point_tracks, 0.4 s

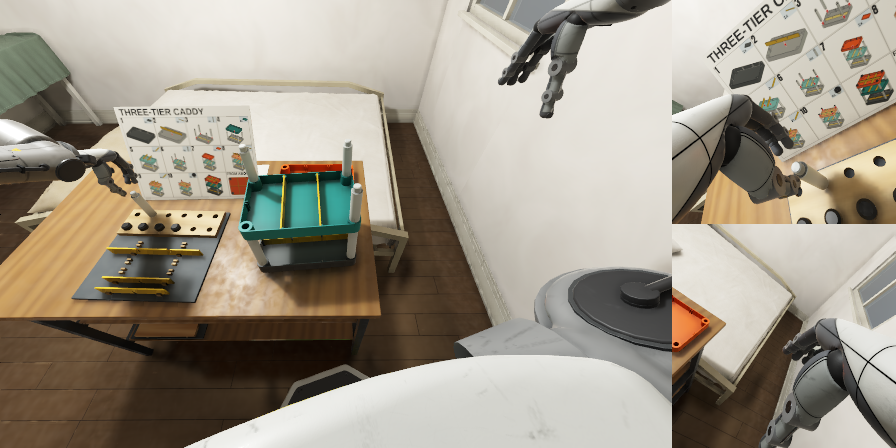R 323 -226 410, 0 62 79, 1 -79 62, 104, tips 9 -10 133, 25 112 135, 6 113 135, -11 113 131. L -604 -111 690, -1 62 79, 12 78 -61, 34, tips 14 -25 134, 26 -76 136, 7 -76 136, -11 -43 71. Base. Head -17 52. Camera 626, 0 -62 -79
0: (580.3, -5.0, 0.316)
1: (543.0, 108.6, 0.372)
2: (508.1, 76.0, 0.448)
3: (0.009, -0.010, 0.133)
4: (0.025, 0.112, 0.135)
5: (0.006, 0.113, 0.135)
6: (-0.011, 0.113, 0.131)
10: (92.0, 148.5, 0.595)
11: (121.0, 191.0, 0.673)
12: (128.9, 178.2, 0.706)
13: (0.014, -0.025, 0.134)
14: (0.026, -0.076, 0.136)
15: (0.007, -0.076, 0.136)
16: (-0.011, -0.043, 0.071)
base: (0.000, 0.000, 0.000)
head: (-0.301, 0.901)

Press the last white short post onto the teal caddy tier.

0: (580.1, -4.8, 0.316)
1: (542.8, 108.6, 0.372)
2: (507.9, 76.0, 0.449)
5: (0.007, 0.113, 0.135)
10: (108.5, 165.7, 0.638)
11: (134.0, 203.8, 0.716)
12: (140.8, 191.2, 0.749)
13: (0.014, -0.026, 0.134)
